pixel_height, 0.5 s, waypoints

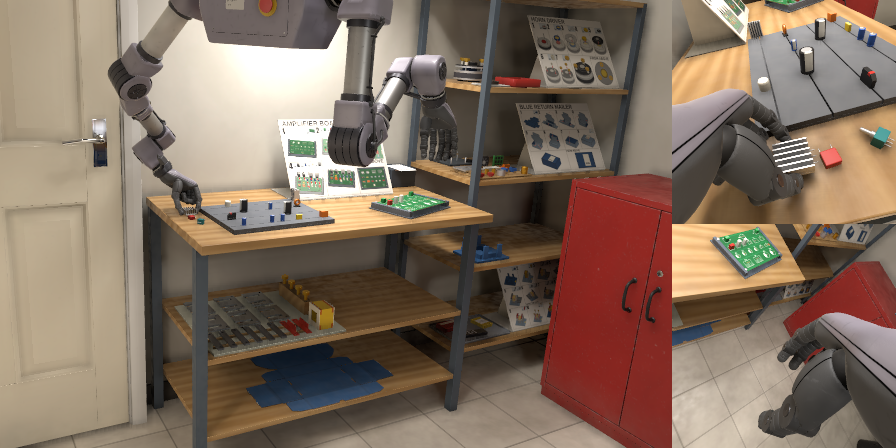R 259 281 1701, -6 98 -21, 50 21 84, 60, tips 15 9 125, 24 84 126, 5 84 125, -14 85 122, -36 84 110. L -429 551 2006, 20 91 -35, -79 -6 -62, 17, tips 15 -24 124, 22 -68 125, 5 -44 65, -12 -41 58, -27 -38 52. Base. Camera 564, 2 27 96, 100 -6 0

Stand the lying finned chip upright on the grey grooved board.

R428154283500500500501t500500500i500500500m500499500r500501500l500500500 L188207022500500500485t502493499i500507498m500499499r500499499l500499499 B500500500
